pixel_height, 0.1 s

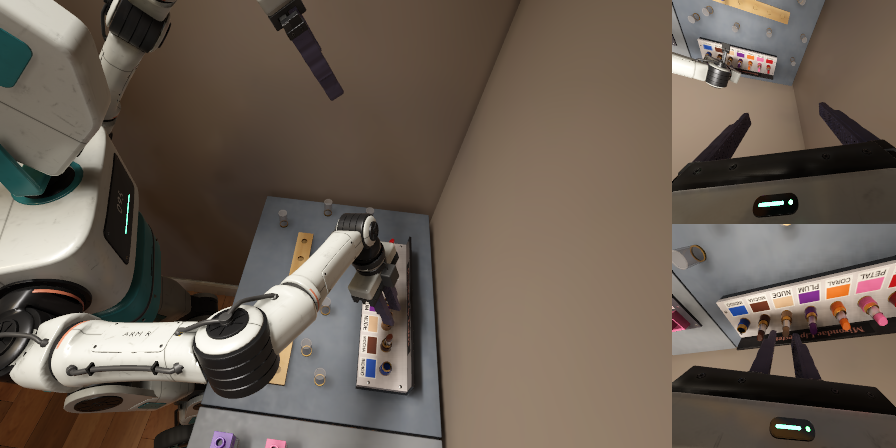R 159 747 338, 37 91 -20, 47 0 88, 29. L -8 309 573, 48 87 14, -28 0 96, 128. Base. Camera 858, 4 79 62, 100 -5 0

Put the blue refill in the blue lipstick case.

R381303150500500500500 L321066550
